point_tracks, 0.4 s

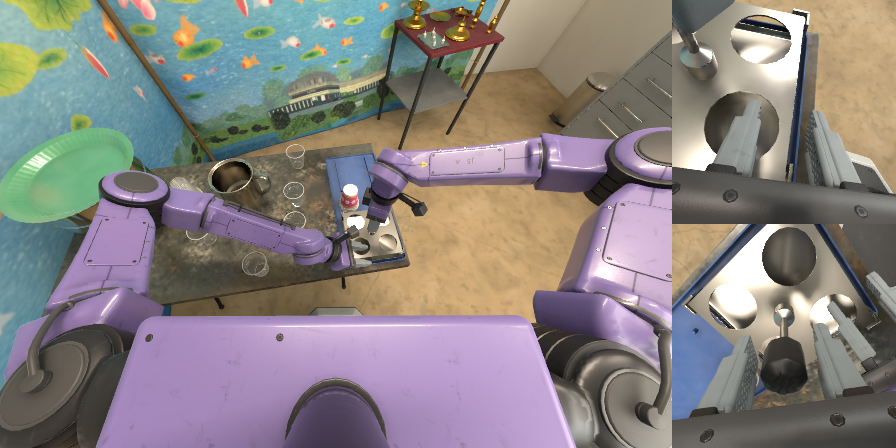R 113 -14 638, 0 45 89, -35 84 -42, 50. L 84 96 678, 73 20 65, 15 88 -44, 40. Base. Head 0 63. Camera 697, 0 -45 -89
0: (382.8, 194.5, 0.531)
1: (378.1, 208.2, 0.653)
2: (371.4, 228.6, 0.624)
10: (333.6, 249.8, 0.600)
11: (365.0, 264.1, 0.665)
12: (360.8, 245.4, 0.691)
base: (0.000, 0.000, 0.000)
head: (-0.003, 1.106)

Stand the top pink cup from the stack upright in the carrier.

0: (382.9, 194.5, 0.531)
1: (369.7, 208.2, 0.653)
2: (380.2, 228.5, 0.624)
10: (328.9, 247.3, 0.577)
11: (361.8, 262.3, 0.642)
12: (357.6, 242.9, 0.669)
base: (0.000, 0.000, 0.001)
